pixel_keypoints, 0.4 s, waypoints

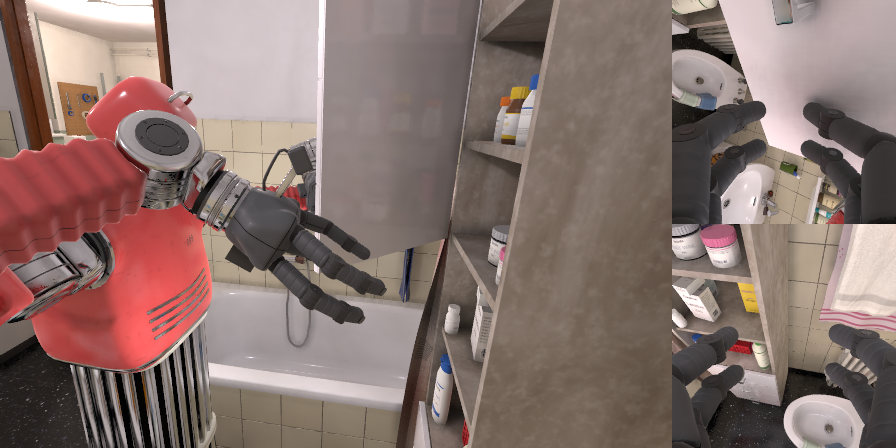R 23 61 378, 83 52 21, 7 29 -96, 72, tips 19 -44 147, 18 44 146, -18 44 147, -18 -44 146. L 2 11 652, 29 73 -62, 16 -68 -72, 29, tips 18 23 146, 18 -23 146, -18 -23 146, -18 23 147. Camera 487, 4 -96 -29

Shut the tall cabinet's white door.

R426498502515554505525612494t500500500i500500500m500500500r500500500 L503461374544513377532545386t500500501i500500500m500500500r500500501
